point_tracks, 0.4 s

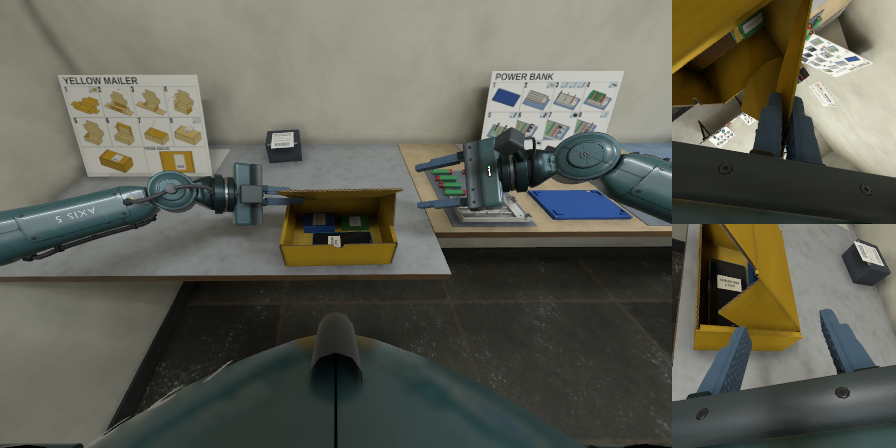R 170 -73 434, -80 7 59, -2 -99 10, 63. L -83 -57 469, 87 -3 50, 1 -100 -8, 6. Base. Head 0 46. Camera 437, 0 -70 -72
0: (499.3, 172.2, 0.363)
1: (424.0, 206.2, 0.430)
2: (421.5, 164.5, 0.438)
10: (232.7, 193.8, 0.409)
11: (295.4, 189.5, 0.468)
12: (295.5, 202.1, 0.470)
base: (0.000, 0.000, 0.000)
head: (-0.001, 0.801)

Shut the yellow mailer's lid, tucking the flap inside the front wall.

0: (518.7, 110.2, 0.292)
1: (442.2, 183.3, 0.361)
2: (432.2, 146.3, 0.400)
10: (233.3, 201.6, 0.411)
11: (295.6, 195.6, 0.469)
12: (295.7, 205.1, 0.472)
